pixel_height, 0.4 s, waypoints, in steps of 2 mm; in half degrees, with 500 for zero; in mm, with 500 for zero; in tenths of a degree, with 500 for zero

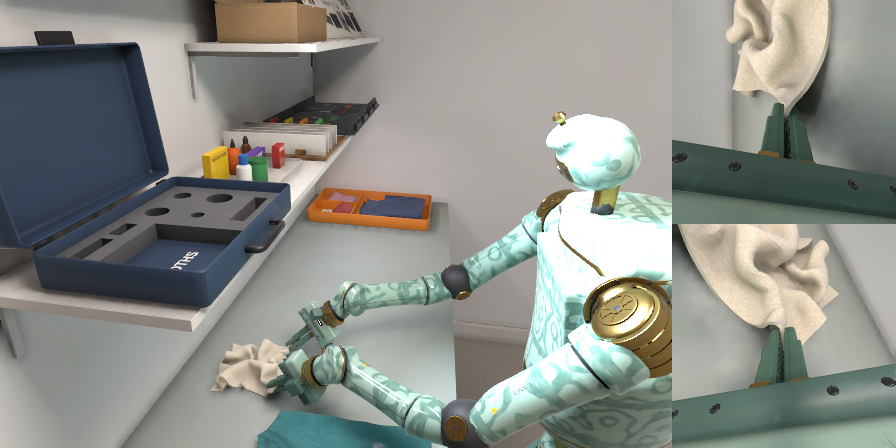R -117 764 1019, -77 64 -7, -58 -65 49, 4. L -146 771 872, -75 57 34, 52 82 -22, 3. Base. Camera 1606, 0 38 92, 100 0 0

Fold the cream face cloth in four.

R291343422511489501502 L273385417500500500500
